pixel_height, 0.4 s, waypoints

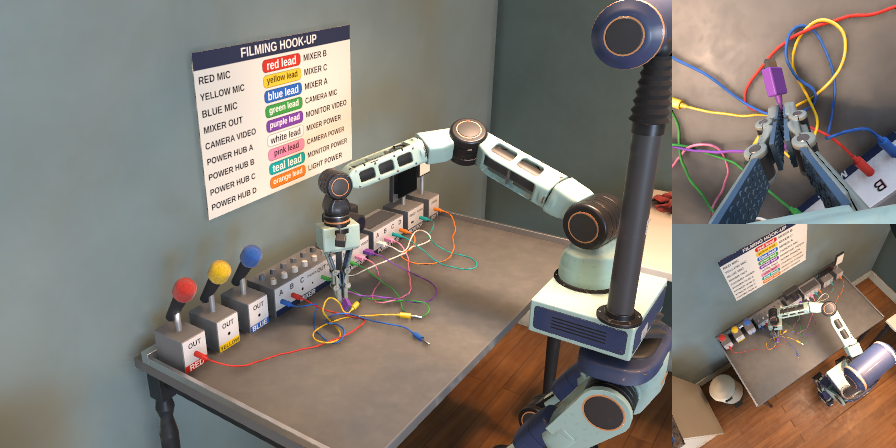R -9 809 1496, 3 100 -8, -93 0 -35, 2. Base. Camera 899, -1 39 92, 100 3 0

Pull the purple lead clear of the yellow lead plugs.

R340289098500500500498 B500500500
